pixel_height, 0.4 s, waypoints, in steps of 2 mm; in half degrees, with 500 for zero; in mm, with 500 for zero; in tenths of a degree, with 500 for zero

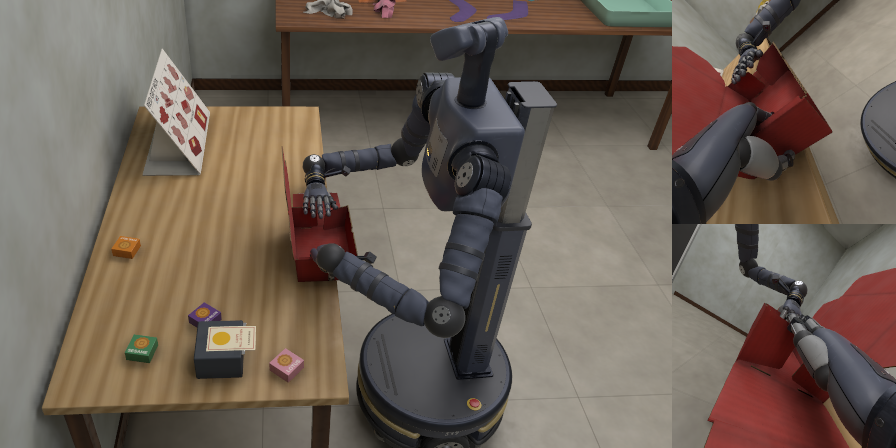R 14 1273 1590, 10 75 -65, 2 -66 -75, 28, tips 50 106 74, 27 143 97, 4 154 102, -18 144 97, -40 123 85. L 36 1265 1357, -1 99 15, 9 15 -98, 17, tips 16 -38 122, 21 -69 125, 4 -71 124, -13 -75 121, -27 -70 109. Base. Camera 2069, 3 62 78, 100 -4 0

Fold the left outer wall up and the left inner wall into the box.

R323223397500500500501t500499501i500500500m500500501r500500500l500500500 L330274402503500501483t501482493i499515496m500506499r500505499l500503500 B500500500
